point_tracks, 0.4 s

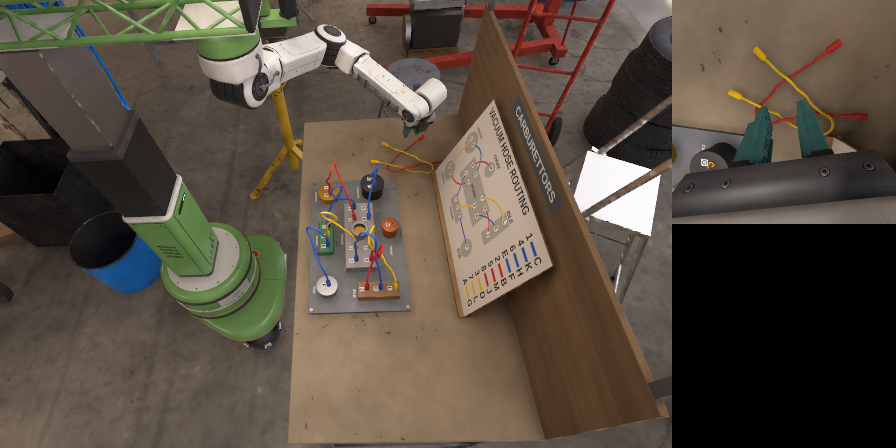R 261 -323 1344, -7 24 97, 96 -26 13, 30. Base. Camera 1125, -7 -55 -84
0: (419.5, 112.7, 1.227)
1: (403.2, 132.1, 1.340)
2: (416.6, 128.8, 1.347)
base: (0.000, 0.000, 0.000)

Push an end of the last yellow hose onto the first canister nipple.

0: (415.9, 114.4, 1.279)
1: (396.8, 131.6, 1.388)
2: (407.8, 126.0, 1.401)
